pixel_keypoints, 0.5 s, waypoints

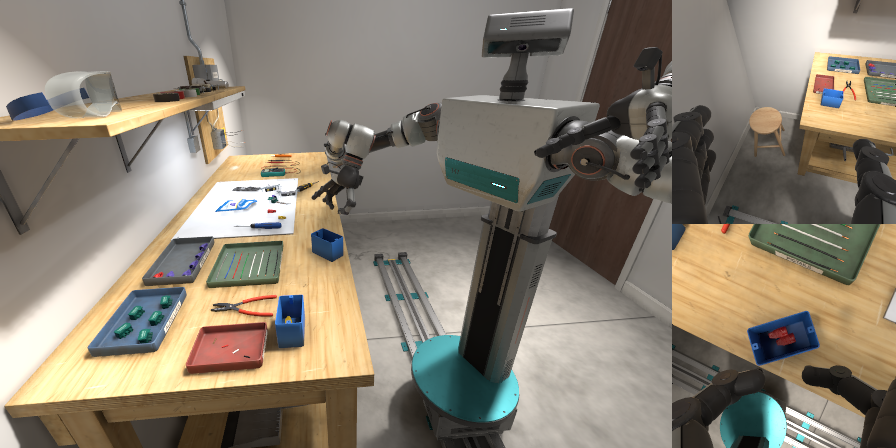R -3 -40 1006, -33 92 19, -55 -35 75, 30, tips 0 -25 129, 23 103 129, 0 23 131, -23 103 129. L 381 -102 481, -81 59 -3, -28 -33 90, 126, tips 0 76 145, 23 -74 147, 0 -74 147, -23 -74 147. Base. Camera 543, -2 -90 -44

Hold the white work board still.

R479417630470468619462460621t500500500i500500500m500500501r500500500 L811329501 B500500500
